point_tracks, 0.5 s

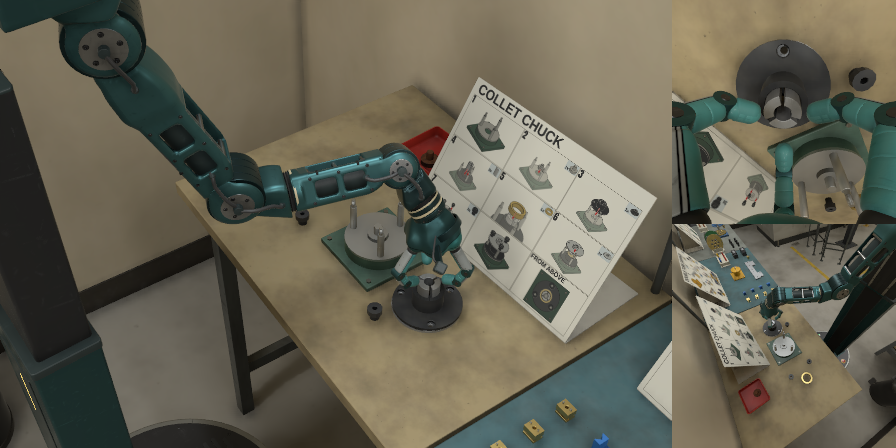R 164 93 1592, 2 71 70, -89 -31 33, 47, tips 0 -32 137, 27 16 137, -27 16 137. Base. Camera 2101, -1 -71 -70
0: (432.1, 227.4, 1.507)
1: (445.6, 281.9, 1.580)
2: (410.6, 269.4, 1.603)
3: (0.000, -0.032, 0.137)
4: (0.027, 0.016, 0.137)
5: (-0.027, 0.016, 0.137)
base: (0.000, 0.000, 0.000)

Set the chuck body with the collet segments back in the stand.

0: (430.7, 242.3, 1.533)
1: (444.2, 295.2, 1.606)
2: (409.8, 282.7, 1.629)
3: (0.000, -0.031, 0.136)
4: (0.027, 0.015, 0.137)
5: (-0.027, 0.015, 0.137)
